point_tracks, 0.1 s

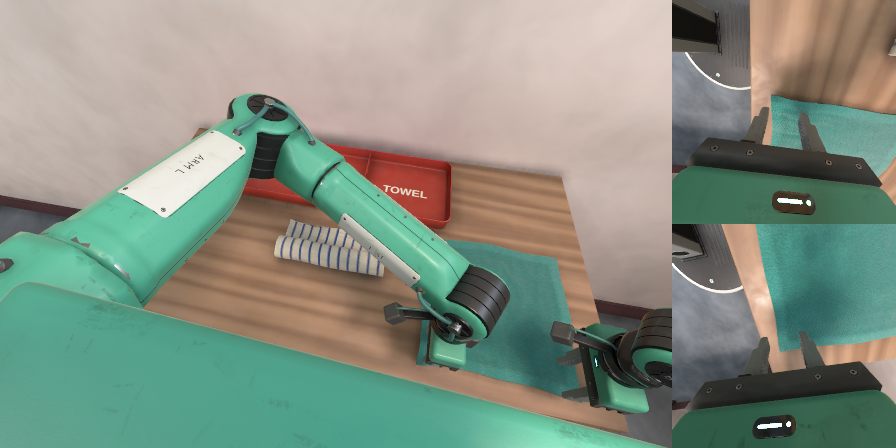R 400 264 551, -1 56 83, 23 -80 55, 44. L 174 219 585, -1 57 82, 25 -79 56, 44. Base. Head 14 55. Camera 673, 0 -57 -82
0: (620.3, 362.7, 0.452)
1: (571.5, 397.7, 0.533)
2: (565.0, 357.7, 0.568)
10: (450.4, 322.4, 0.486)
11: (431.9, 326.3, 0.603)
12: (428.8, 361.6, 0.567)
base: (0.000, 0.000, 0.000)
head: (0.243, 0.966)

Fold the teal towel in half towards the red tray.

0: (623.1, 377.4, 0.461)
1: (574.2, 408.9, 0.543)
2: (568.1, 369.0, 0.578)
10: (456.3, 337.5, 0.495)
11: (437.4, 337.9, 0.611)
12: (434.5, 373.4, 0.576)
